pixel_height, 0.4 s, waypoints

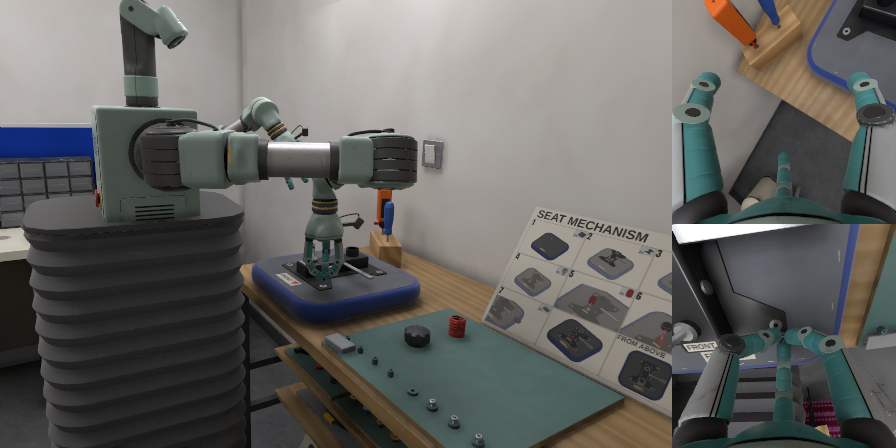R -17 384 1069, 1 100 0, -8 1 -100, 5, tips 0 -12 146, 8 5 145, -9 5 145. L -84 214 1504, 59 81 -4, -4 -1 -100, 142, tips 0 82 147, 71 -41 147, -71 -41 147. Base. Camera 479, 1 24 97, 100 -3 0

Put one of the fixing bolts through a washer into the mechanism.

R322273090500502502495t500510495i489493493m511492493 L307174266500500500500 B500500500
